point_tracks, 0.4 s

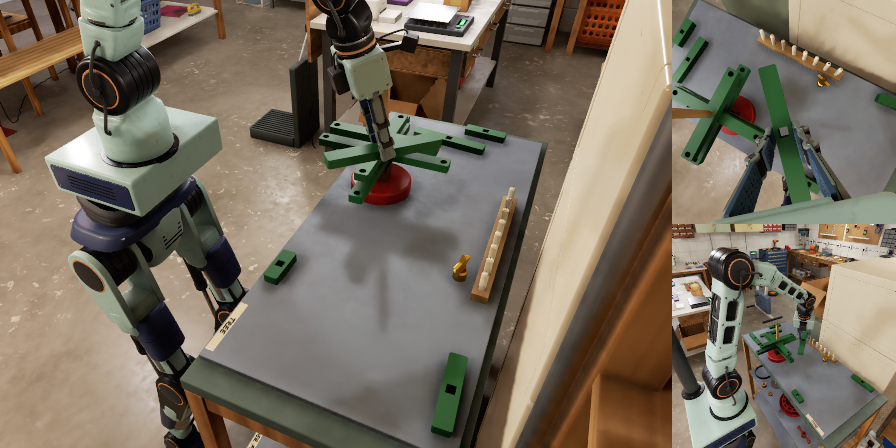R 81 -143 891, 27 68 68, 32 60 -74, 29. Base. Camera 707, -1 -77 -64
0: (364.8, 82.9, 0.810)
1: (375.5, 135.5, 0.909)
2: (386.2, 148.9, 0.873)
base: (0.000, 0.000, 0.000)

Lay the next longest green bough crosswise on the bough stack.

0: (376.6, 39.6, 0.817)
1: (381.2, 95.9, 0.918)
2: (395.9, 104.0, 0.892)
